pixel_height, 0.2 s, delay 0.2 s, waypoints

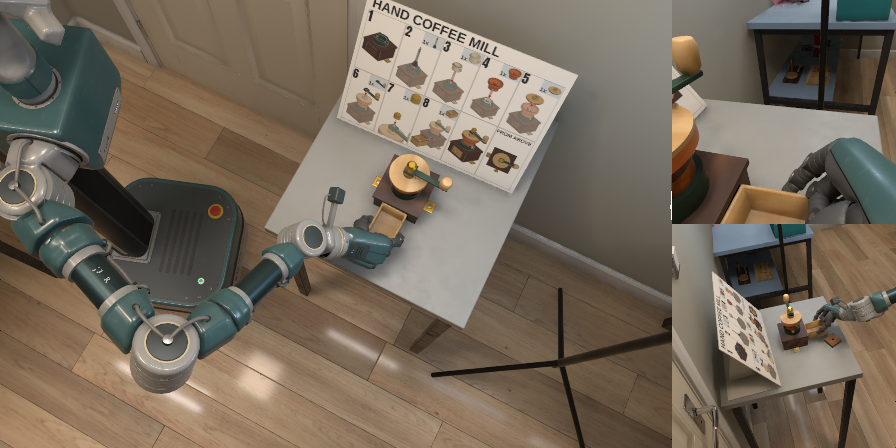R 78 1233 364, 32 77 55, 87 0 -50, 34, tips 16 14 124, 14 81 125, 6 45 63, -10 43 56, -22 42 51. Base. Camera 1283, -2 96 29, 100 2 0

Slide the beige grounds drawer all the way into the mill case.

R382228050499501501485t503525495i503475495m500500500r500500500l501499500 B500500500
